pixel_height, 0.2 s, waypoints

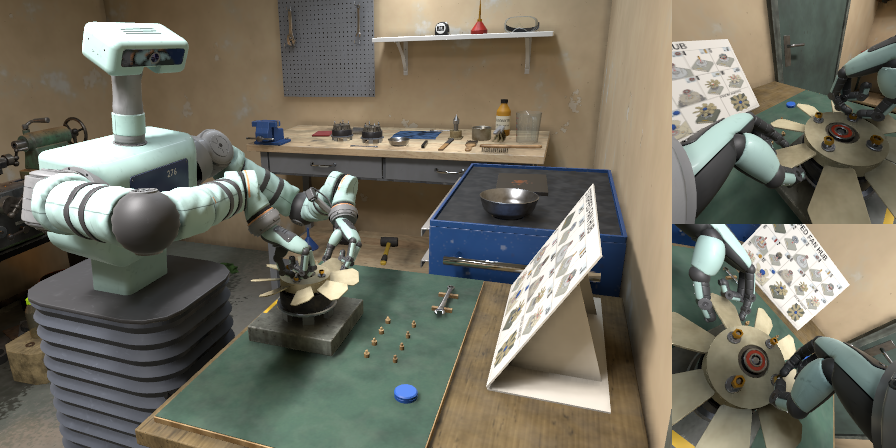R -93 446 981, 0 100 0, 93 0 -37, 0, tips 14 29 90, 15 47 92, 5 37 53. L -22 463 1073, -46 76 -45, -70 0 71, 20, tips 13 -16 105, 13 -62 106, 5 -36 61. Base. Camera 583, -1 32 95, 100 4 0

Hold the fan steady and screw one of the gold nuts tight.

R296279137500421501503t500497500i500501500m500500500 L333267120501500500499t500500500i500502500m500500500 B500500500
